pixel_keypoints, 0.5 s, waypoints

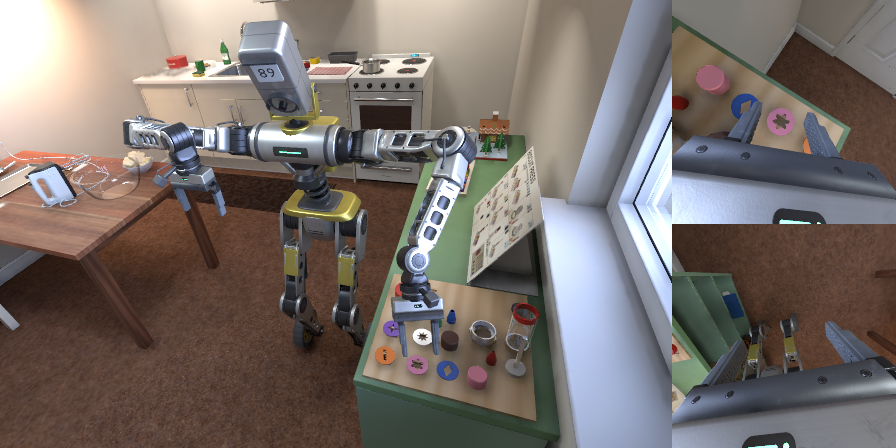R -367 -43 1014, 10 80 59, -94 -12 32, 110. L 193 289 842, 8 100 2, -100 8 5, 60. Base. Camera 831, -10 -80 -59

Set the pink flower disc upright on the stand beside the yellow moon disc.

L575631537563707537596703537 B500500500
